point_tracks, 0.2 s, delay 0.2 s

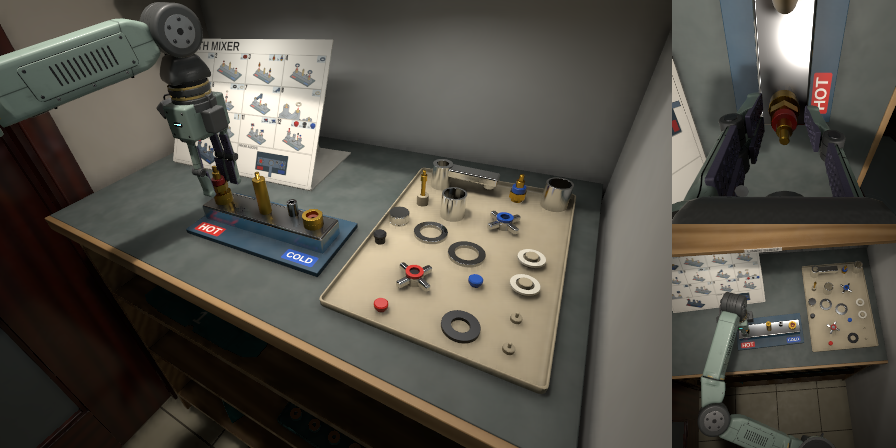R -214 -81 673, 9 80 59, -48 55 -68, 41. Base. Camera 403, -9 -80 -59
0: (197.2, 114.5, 0.602)
1: (228.8, 171.1, 0.694)
2: (205.1, 186.9, 0.652)
base: (0.000, 0.000, 0.000)

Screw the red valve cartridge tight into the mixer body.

0: (197.1, 114.5, 0.603)
1: (224.3, 174.0, 0.686)
2: (209.9, 183.7, 0.661)
